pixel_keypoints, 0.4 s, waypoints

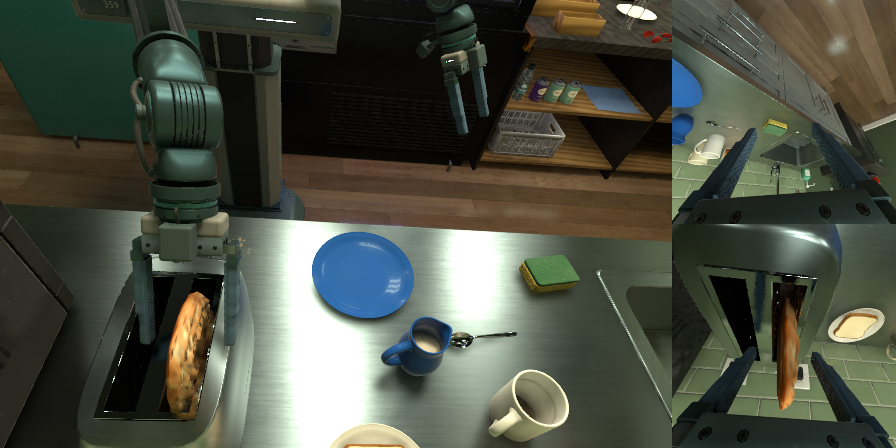R -167 123 454, -6 97 23, 100 5 8, 80. L 277 -213 807, 33 85 42, 66 -52 54, 80. Camera 1569, 10 -65 -76

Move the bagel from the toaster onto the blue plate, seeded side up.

R355515494329666498383668491 L624252500646329500623357500
